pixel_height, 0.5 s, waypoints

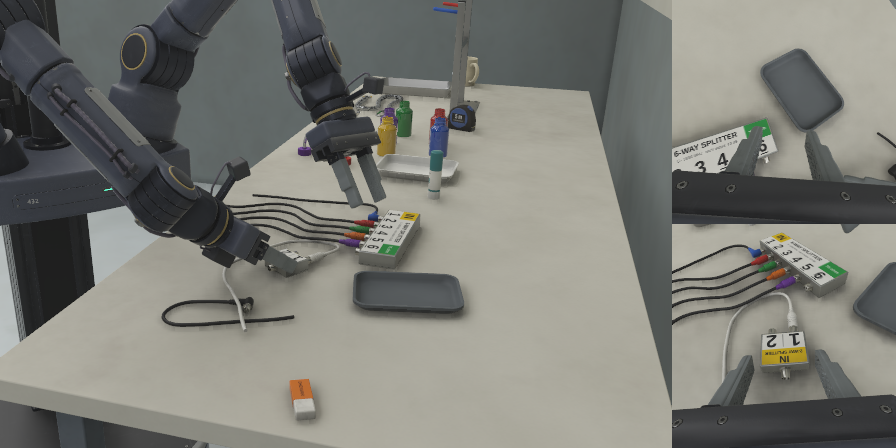R -87 454 1006, 59 60 54, 67 0 -74, 66. L 55 367 1042, 38 82 -43, -66 -8 -74, 46. Camera 483, 1 37 93, 100 -2 0

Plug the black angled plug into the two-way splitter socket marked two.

R277259018500501500500 L365195116499502500500
